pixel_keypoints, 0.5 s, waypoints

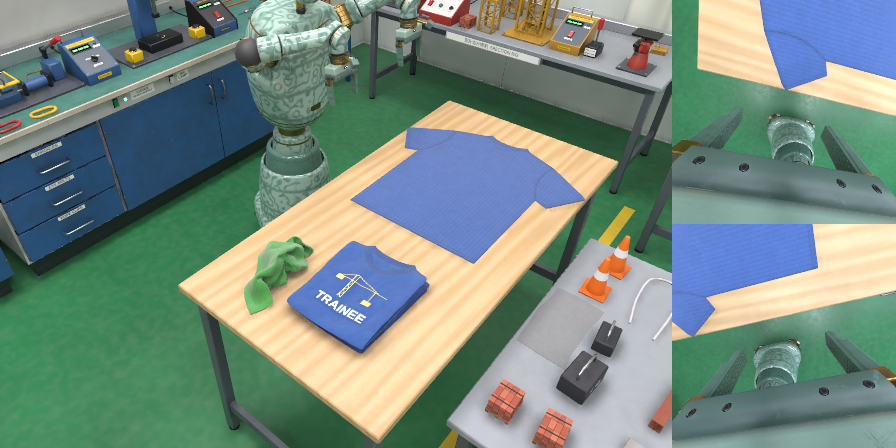R 27 -443 1964, 12 81 57, -65 50 -57, 110. L 285 -642 2198, 11 81 57, -65 49 -58, 110. Base. Camera 2033, -1 -76 -65

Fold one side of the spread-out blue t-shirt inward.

R503308542 L568251537 B500500500
